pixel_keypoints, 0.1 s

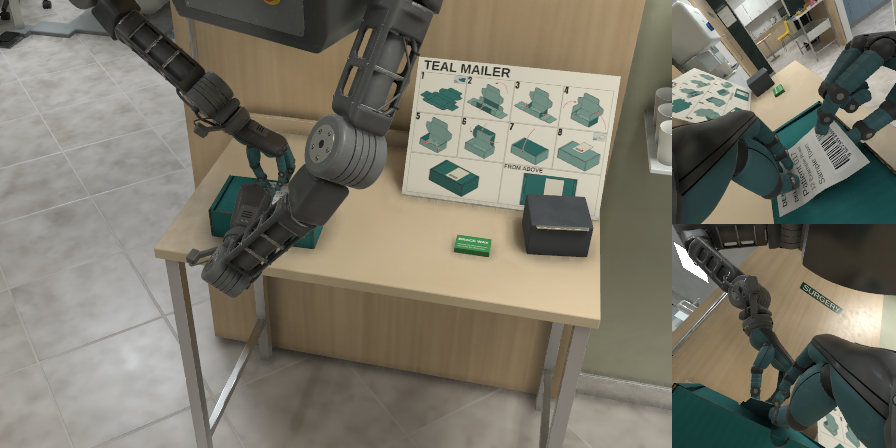R -151 -53 1615, 20 -18 96, 17 -96 -22, 11, tips 15 28 125, 15 65 126, 6 43 74, -10 40 66. L -132 -86 1688, 11 83 55, -97 -3 23, 8, tips 20 -37 125, 21 -59 125, 4 -59 125, -13 -60 121. Base. Camera 1807, -1 -81 -59

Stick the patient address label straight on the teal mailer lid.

R402481488420476488422457489t500500500i500501500m500500500r500500500 L427365503429440504444441503t497506501i500500500m500500500r500500500 B500500500
